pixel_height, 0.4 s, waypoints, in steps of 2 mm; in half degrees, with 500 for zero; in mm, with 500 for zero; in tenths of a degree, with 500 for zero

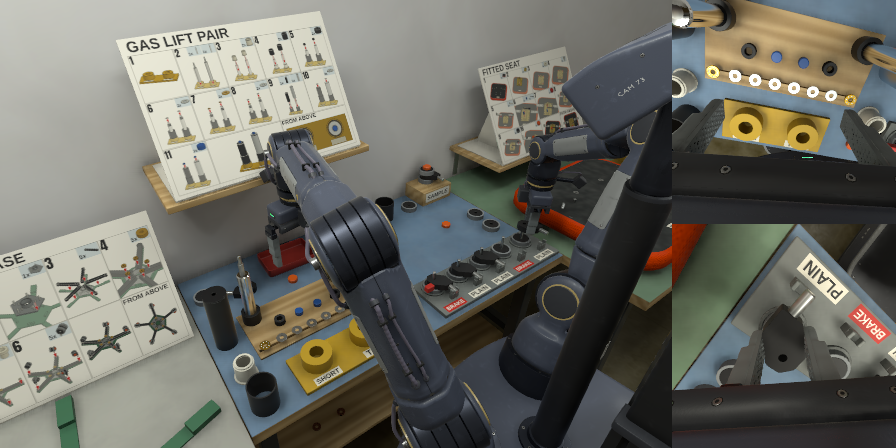R 493 676 950, 0 100 0, -21 0 -98, 35. L -95 544 712, 0 100 0, 77 0 64, 110. Base. Camera 1507, -2 56 83, 100 4 0

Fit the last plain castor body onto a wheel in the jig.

R527231404500500500491 L301247481500500500500 B500500500
